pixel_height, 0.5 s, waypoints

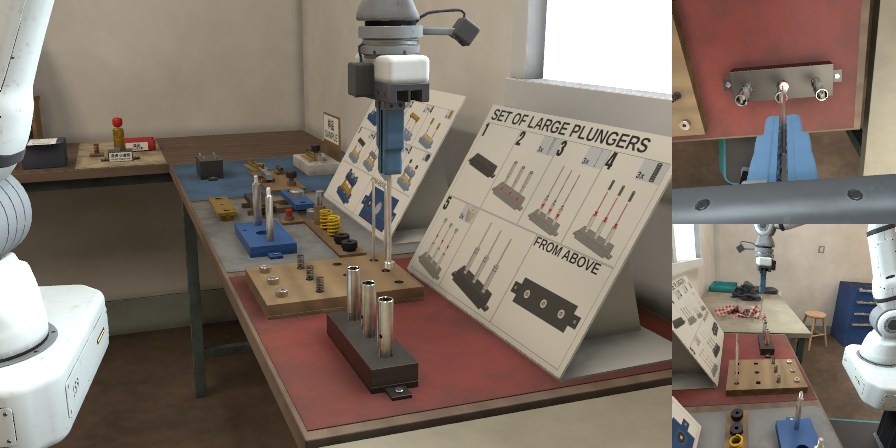R 59 156 844, 0 100 0, 30 0 -96, 4. Camera 392, 0 26 97, 100 2 0

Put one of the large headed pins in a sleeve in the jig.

R385168240499500500497
